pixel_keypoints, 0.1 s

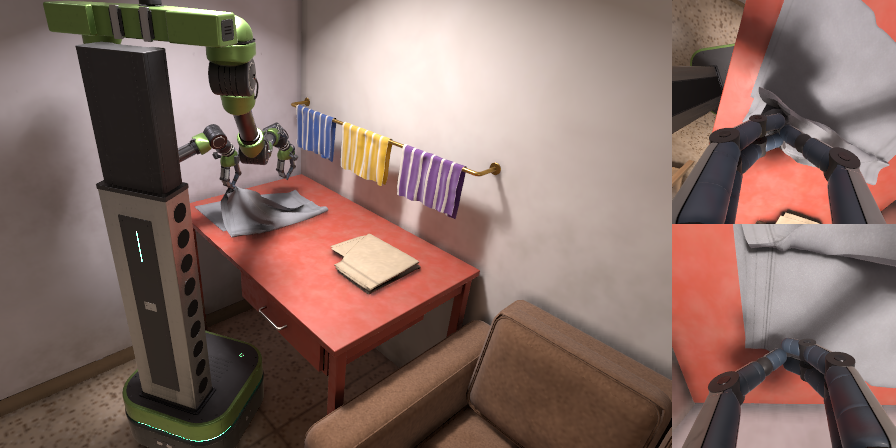R -234 -228 2186, -4 88 48, -70 32 -64, 0, tips 0 -6 143, 12 6 145, -12 5 145. L -433 -164 1926, -4 88 47, 52 -39 76, 0, tips 0 4 141, 12 -8 145, -12 -7 145. Base. Camera 1747, 4 -88 -47

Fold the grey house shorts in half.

R450391501452426501448428501t500502499i500497499m500498499 L394399501398439501394441501t500485492i500514493m500514494 B500500500
